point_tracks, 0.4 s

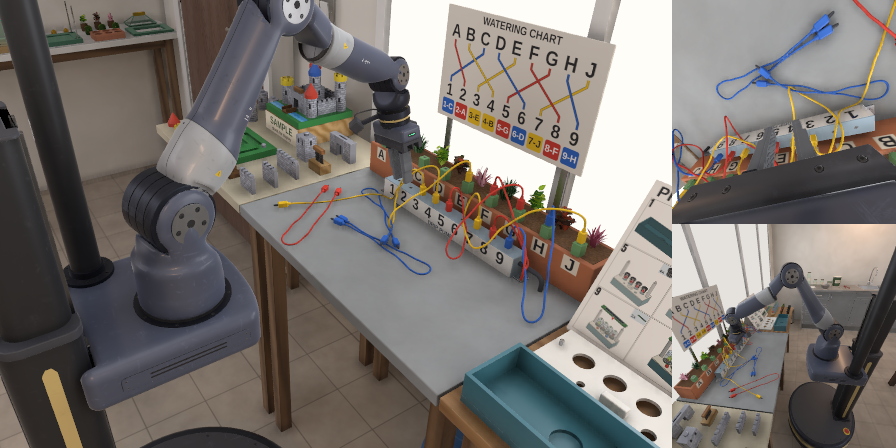R 146 -107 1265, 18 87 45, -49 -32 81, 26. Base. Camera 1532, 1 -85 -53
0: (394.1, 122.3, 1.210)
1: (407.7, 177.0, 1.246)
2: (395.5, 171.7, 1.283)
base: (0.000, 0.000, 0.000)

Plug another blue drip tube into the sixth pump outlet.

0: (401.5, 136.6, 1.235)
1: (401.3, 193.7, 1.249)
2: (384.8, 189.1, 1.278)
